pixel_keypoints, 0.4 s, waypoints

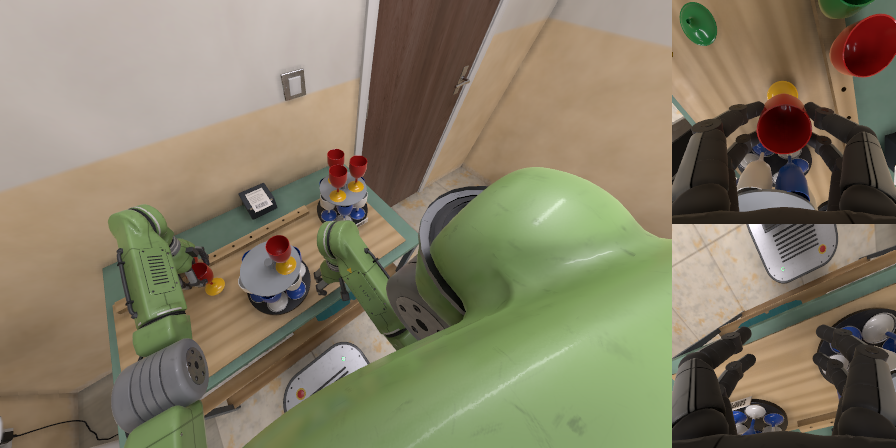R 5 178 674, 0 58 82, -97 18 -13, 72, tips 18 -44 146, 18 44 147, -18 43 147, -18 -44 147. L -415 148 677, -1 57 82, -21 -80 56, 41, tips 19 29 146, 18 -29 145, -18 -29 146, -18 29 146. Base. Camera 1609, 0 -57 -82

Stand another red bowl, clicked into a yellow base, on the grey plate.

R502561499517582500485593498t500500500i500500500m500500500r500500499 L353477349379509369374531376t499488497i500519495m500519495r500480495
